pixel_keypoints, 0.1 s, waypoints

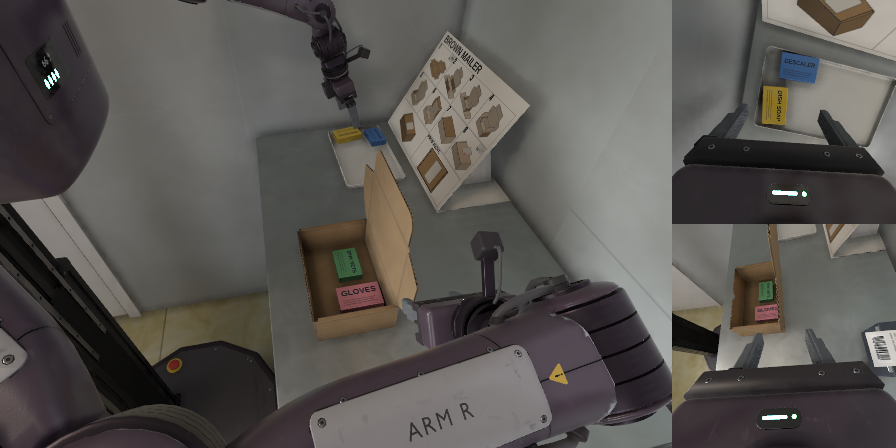R 134 110 543, -16 1 99, 98 -11 16, 60. L 36 -311 1105, 27 62 74, 34 66 -67, 102. Base. Camera 1456, -2 -70 -71

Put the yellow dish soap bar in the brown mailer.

R639649499568623500621611499 L500279500521353497504320502 B500500500
